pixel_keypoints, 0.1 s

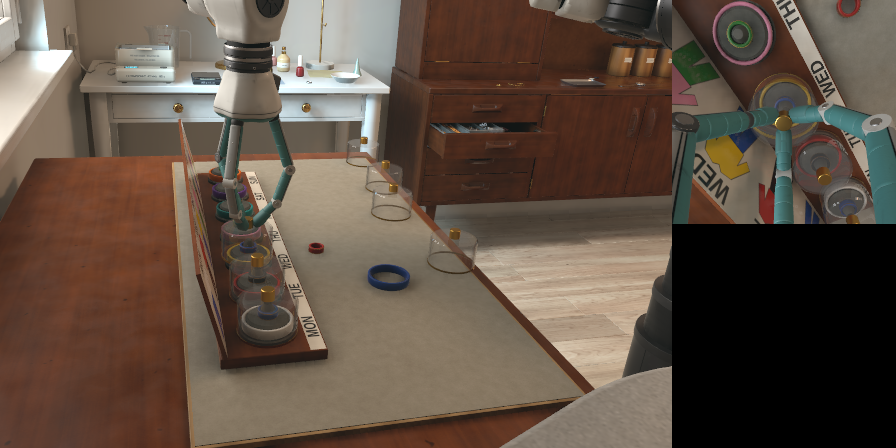R -120 -6 873, -6 91 40, 69 33 -64, 10, tips 0 -12 199, 10 6 199, -10 5 199. Base. Camera 438, 6 -92 -40

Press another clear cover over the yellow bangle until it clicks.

R412377506407500502416507509t500512496i485490493m515490493 B500500500
